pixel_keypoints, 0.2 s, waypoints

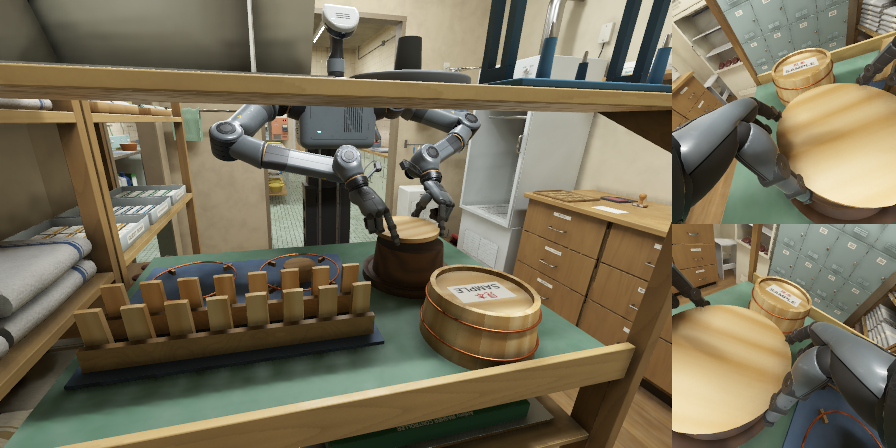R 124 27 830, 22 88 42, 34 33 -88, 66, tips 12 -11 121, 29 107 123, 6 36 73, -12 33 68. L 274 6 899, -26 95 18, -51 -30 81, 71, tips 20 16 121, 29 -106 123, 6 -36 73, -12 -33 68. Base. Camera 1227, 1 -95 -32

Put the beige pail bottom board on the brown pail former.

R544455508545508500559522516t513504502i499494502m500499500r500500500 L607445503585498496604510510t509496501i499508503m500500500r500500500 B500500500
